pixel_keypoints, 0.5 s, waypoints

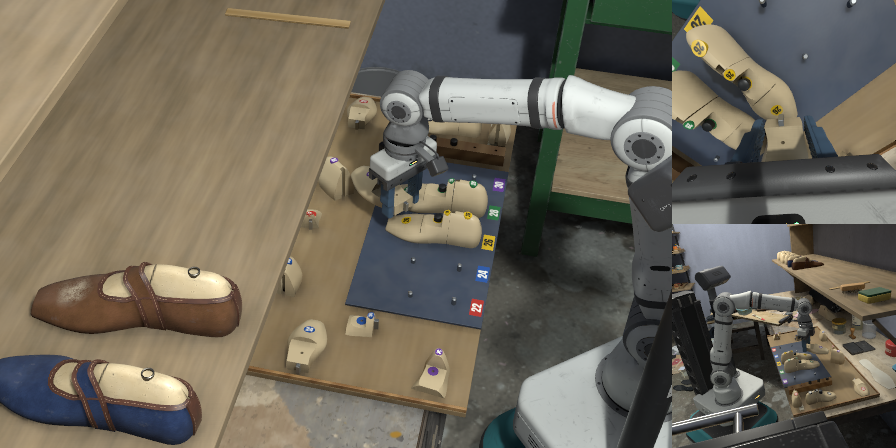R 111 -37 1770, 0 72 70, -77 45 -46, 48. Base. Camera 1293, 0 -72 -70

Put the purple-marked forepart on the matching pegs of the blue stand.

R615318544613382544606411540
